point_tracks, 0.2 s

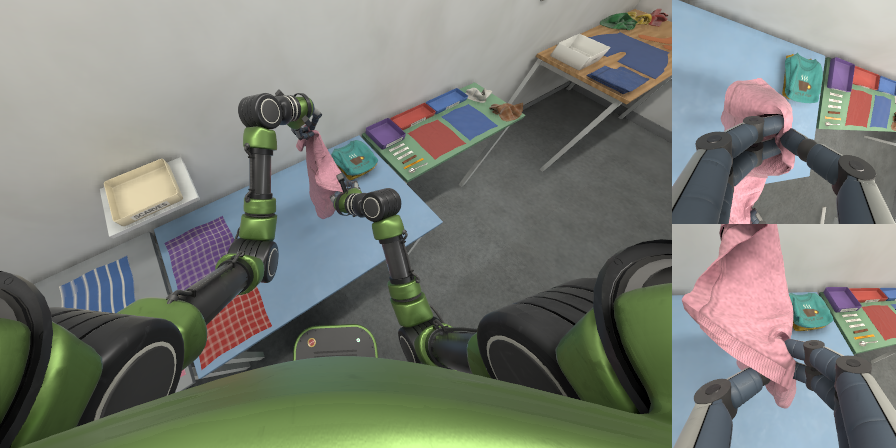R 26 -115 783, -9 -44 90, 91 -41 -11, 0, tips 0 -4 141, 12 7 145, -12 8 145. L -80 -300 745, 17 -1 98, 75 -65 -13, 0, tips 0 5 141, 12 -7 145, -12 -7 144. Base. Camera 1774, 0 -48 -88
0: (347.8, 200.9, 0.676)
1: (340.1, 189.5, 0.784)
2: (345.6, 186.9, 0.782)
3: (0.000, -0.004, 0.141)
4: (0.012, 0.007, 0.145)
5: (-0.012, 0.008, 0.145)
10: (297.2, 110.4, 0.627)
11: (312.1, 125.8, 0.744)
12: (307.5, 130.3, 0.747)
13: (0.000, 0.005, 0.141)
14: (0.012, -0.007, 0.145)
15: (-0.012, -0.007, 0.144)
base: (0.000, 0.000, 0.000)

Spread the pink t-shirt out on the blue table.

0: (358.7, 189.8, 0.660)
1: (352.1, 181.2, 0.772)
2: (357.6, 178.3, 0.768)
3: (0.000, 0.008, 0.135)
4: (0.012, -0.004, 0.140)
5: (-0.012, -0.004, 0.140)
10: (307.8, 105.2, 0.658)
11: (320.1, 120.3, 0.776)
12: (315.4, 124.4, 0.778)
13: (0.000, -0.007, 0.135)
14: (0.012, 0.004, 0.139)
15: (-0.012, 0.004, 0.139)
